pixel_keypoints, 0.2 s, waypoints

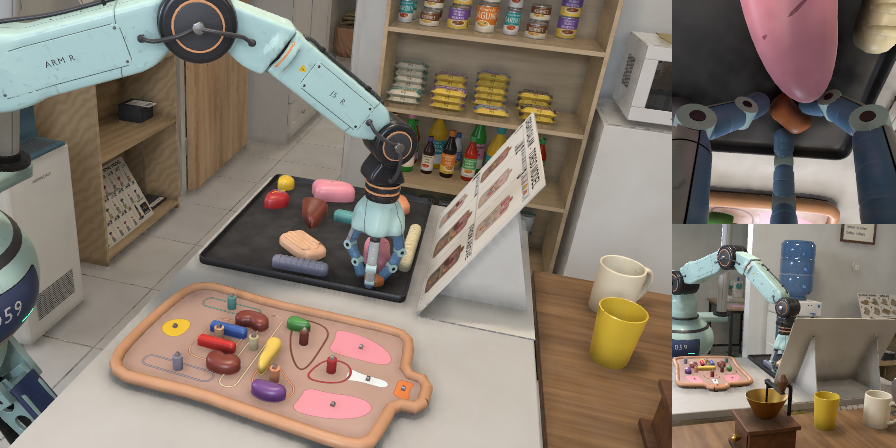R 63 88 1133, -9 90 43, 78 33 -53, 29, tips 0 -22 147, 20 11 147, -21 12 147. Base. Camera 582, 8 -90 -43

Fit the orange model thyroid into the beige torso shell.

R542482500527568495540577505t500504499i496497498m503498499 B500499500
